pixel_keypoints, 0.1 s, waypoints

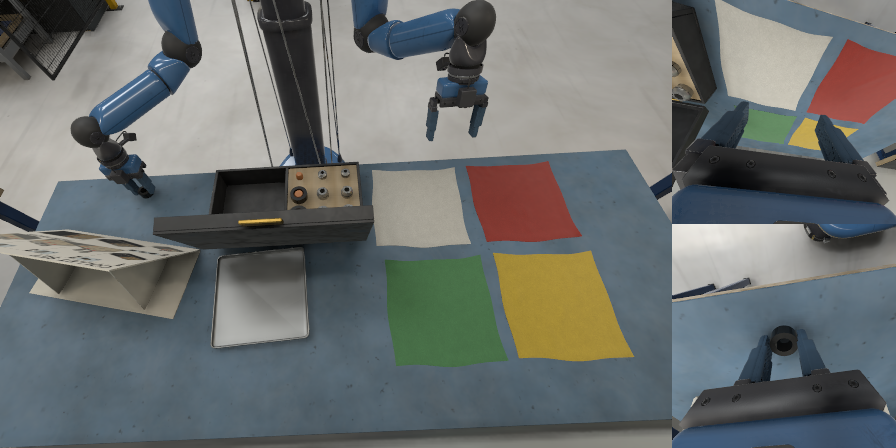R -596 -108 942, 5 53 85, 100 -9 0, 37. L 280 -222 737, 6 73 68, 100 -9 0, 94. Base. Camera 788, -4 -46 -89

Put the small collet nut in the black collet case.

R275395465299438469305437469 L624285500 B500500500
